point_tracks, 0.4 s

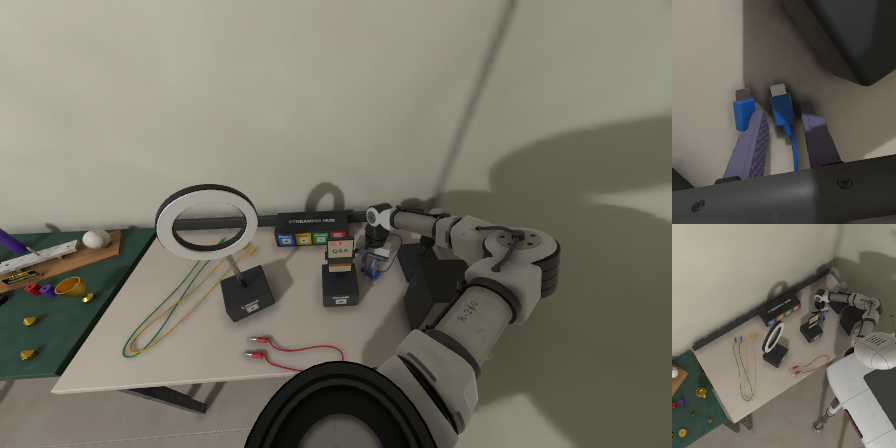R 116 160 788, -7 84 54, -93 -25 26, 30. Base. Camera 683, 0 -72 -70
0: (373.5, 241.4, 0.723)
1: (374.8, 270.7, 0.782)
2: (361.1, 266.3, 0.795)
base: (0.000, 0.000, 0.000)

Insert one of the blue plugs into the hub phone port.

0: (373.5, 241.6, 0.724)
1: (373.9, 270.5, 0.783)
2: (361.8, 266.7, 0.795)
